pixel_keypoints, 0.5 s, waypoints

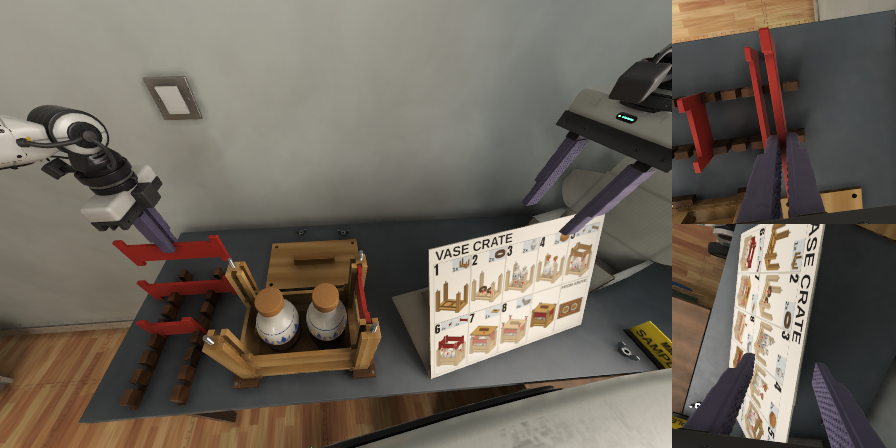R 354 -20 371, 0 69 72, -27 -69 67, 60. L -375 47 507, 0 69 72, -7 -72 69, 7. Base. Head -12 46. Camera 580, 0 -69 -72

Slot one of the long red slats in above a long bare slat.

R779376497 L310424315349497346346508351 B500500500
